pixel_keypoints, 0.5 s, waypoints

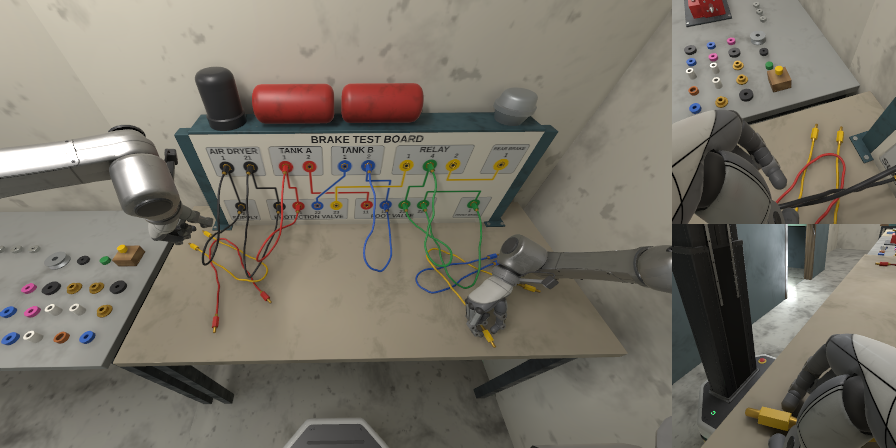R 400 290 685, 12 96 24, -98 16 -14, 12, tips 16 31 122, 18 71 124, 7 47 80, -11 44 71. L -327 9 622, 34 24 91, 92 -27 -27, 10, tips 17 -32 122, 18 -70 124, 6 -46 80, -11 -43 71. Base. Head -1 47. Camera 705, 0 -68 -73

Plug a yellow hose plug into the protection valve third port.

R650601499653661499645663500t501506500i501494500m500500500r500500499 L315483498370500497359507500t500500500i500500500m500500500r500500500 B500500500
